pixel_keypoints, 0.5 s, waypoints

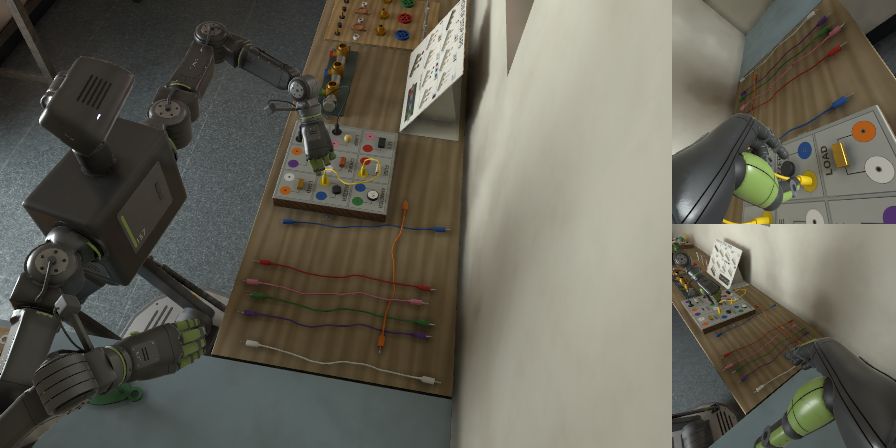R -299 194 923, -18 13 97, 94 -27 21, 96, tips 15 -12 123, 21 106 124, 4 106 125, -13 107 122, -28 104 102. L -52 -161 1510, 15 56 82, -16 -80 58, 15, tips 15 -26 124, 15 -68 125, 6 -44 73, -10 -40 65, -22 -39 59. Base. Camera 1247, 2 -59 -81

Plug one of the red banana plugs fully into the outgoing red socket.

R317675500293682500361651500t500500500 L473390453467431453468441456t500500500i500500500m500501501r500500501l500500499 B500500500
